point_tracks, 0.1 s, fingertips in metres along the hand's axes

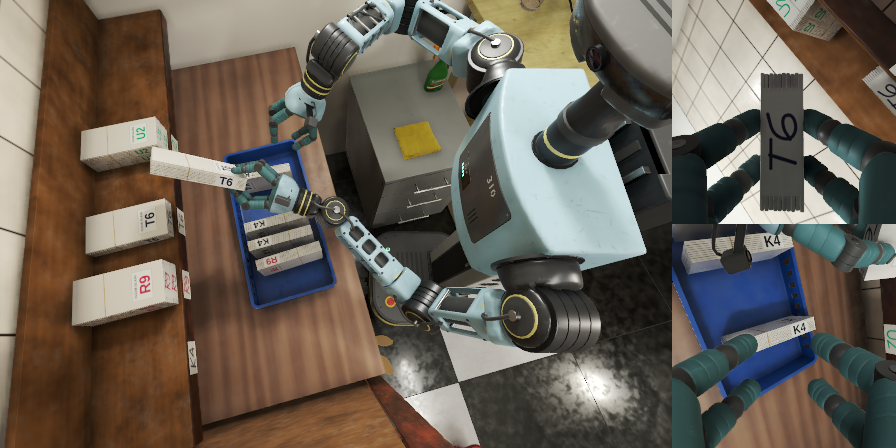R -116 -203 705, -52 51 69, -85 -19 -50, 35, tips 18 -25 131, 19 26 131, -19 25 131, -19 -25 131. L -213 -98 657, -93 -33 -18, -37 87 31, 20, tips 19 17 130, 19 -20 131, -19 -19 131, -19 18 130. Base. Camera 857, 0 -34 -94
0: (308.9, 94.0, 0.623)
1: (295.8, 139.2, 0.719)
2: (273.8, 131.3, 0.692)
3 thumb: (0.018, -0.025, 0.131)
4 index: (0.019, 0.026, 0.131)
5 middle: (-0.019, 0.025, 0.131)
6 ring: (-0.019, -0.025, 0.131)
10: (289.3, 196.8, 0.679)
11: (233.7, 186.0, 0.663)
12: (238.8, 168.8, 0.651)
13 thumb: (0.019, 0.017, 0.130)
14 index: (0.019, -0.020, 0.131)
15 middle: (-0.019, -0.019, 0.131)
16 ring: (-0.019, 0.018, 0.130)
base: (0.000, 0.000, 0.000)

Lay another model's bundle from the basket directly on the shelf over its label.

0: (294.6, 115.4, 0.681)
1: (279.8, 156.7, 0.767)
2: (263.0, 141.4, 0.758)
6 ring: (-0.019, -0.025, 0.130)
10: (252.5, 206.0, 0.651)
11: (196.7, 197.9, 0.651)
12: (194.9, 189.4, 0.632)
13 thumb: (0.019, -0.006, 0.118)
14 index: (0.019, 0.016, 0.111)
15 middle: (-0.019, 0.015, 0.111)
16 ring: (-0.019, -0.015, 0.112)
